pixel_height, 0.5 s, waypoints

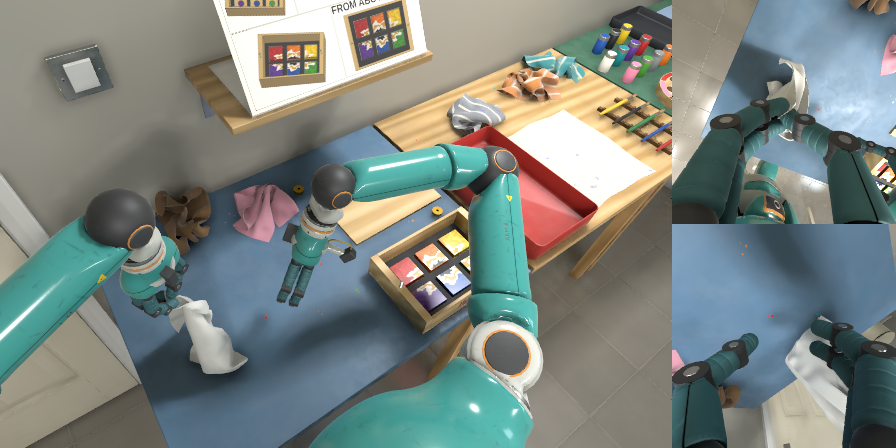R -59 733 440, -31 93 -21, -10 -25 -96, 50, tips 0 -34 146, 12 34 147, -12 33 147. L -241 631 355, -6 99 15, 48 -11 87, 0, tips 0 5 145, 12 -3 146, -12 -5 147. Base. Camera 862, 3 78 63, 100 -3 0

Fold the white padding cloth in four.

R297280130501469525501t500500500i500500500m500500500 L165277275509514507501t500478486i500517491m500517491
